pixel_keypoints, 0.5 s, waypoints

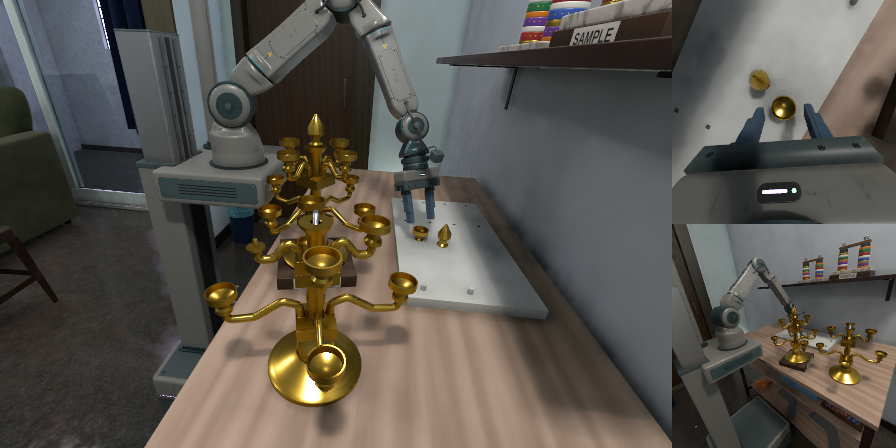R 219 -19 837, 13 98 12, -89 17 -42, 56. Base. Camera 439, 3 -89 -45

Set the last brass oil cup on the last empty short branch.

R578438513594502514571510515 B500500500
